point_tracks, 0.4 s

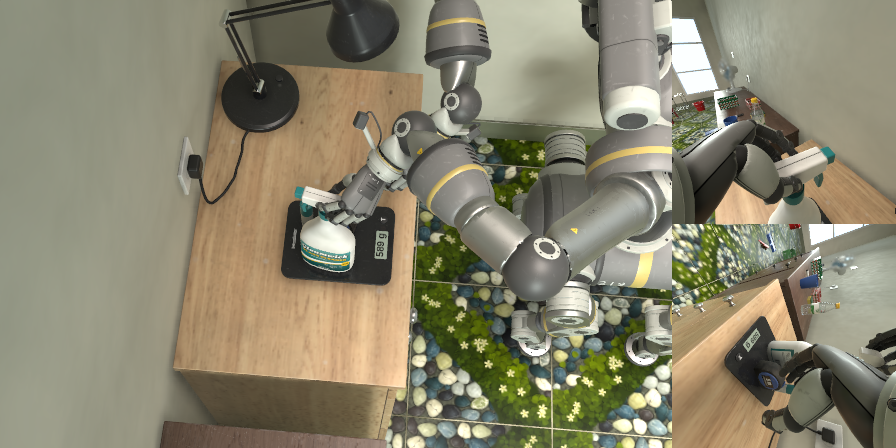R 110 -102 1710, -55 12 83, -29 90 -32, 45, tips 13 10 104, 18 68 106, 3 68 105, -11 69 103, -24 70 91. L -13 -36 1534, -58 20 79, 30 -85 43, 18, tips 13 -20 105, 26 -50 105, 3 -51 105, -10 -50 102, -22 -50 92. Camera 2477, -1 -39 -92
0: (431.6, 158.9, 1.611)
1: (396.4, 155.0, 1.720)
2: (387.3, 184.9, 1.700)
3: (0.013, 0.010, 0.104)
4: (0.018, 0.068, 0.106)
5: (0.003, 0.068, 0.105)
6: (-0.011, 0.069, 0.103)
7: (-0.024, 0.070, 0.091)
10: (369.9, 186.0, 1.439)
11: (330.9, 193.0, 1.542)
12: (324.3, 211.6, 1.526)
13: (0.013, -0.020, 0.105)
14: (0.026, -0.050, 0.105)
15: (0.003, -0.051, 0.105)
16: (-0.010, -0.050, 0.102)
17: (-0.022, -0.050, 0.092)

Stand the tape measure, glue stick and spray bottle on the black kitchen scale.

0: (431.8, 158.8, 1.610)
1: (396.5, 154.9, 1.720)
2: (387.4, 184.7, 1.699)
3: (0.013, 0.010, 0.105)
6: (-0.011, 0.068, 0.103)
7: (-0.023, 0.070, 0.091)
10: (370.6, 185.5, 1.437)
11: (330.0, 196.2, 1.537)
12: (326.0, 207.5, 1.527)
13: (0.016, -0.056, 0.089)
14: (0.017, -0.031, 0.096)
15: (0.004, -0.046, 0.103)
16: (-0.010, -0.045, 0.100)
17: (-0.022, -0.047, 0.092)
